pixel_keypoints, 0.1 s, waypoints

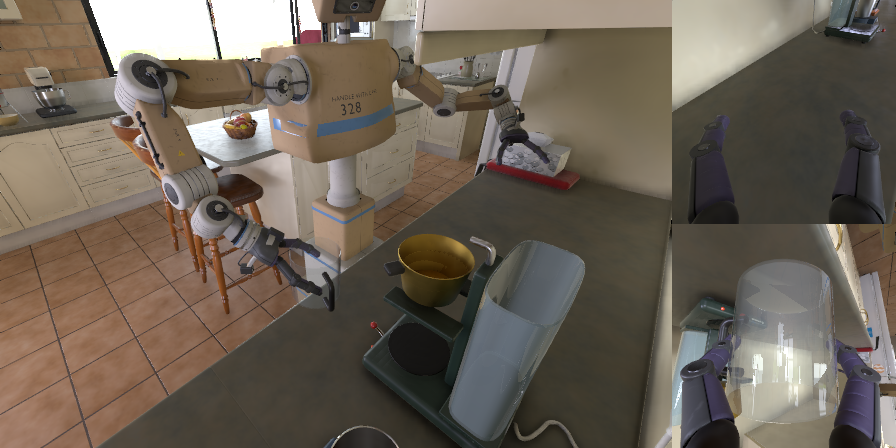R -45 99 673, 80 47 38, -7 -54 84, 102, tips 0 -60 147, 0 59 147. L 621 -211 1035, -3 86 -51, -100 2 10, 126, tips 0 75 146, 0 -74 147. Camera 562, -3 -84 -54

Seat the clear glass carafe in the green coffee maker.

R435522516478592505485543486t500525501i500457496 L675366500661406500707403500
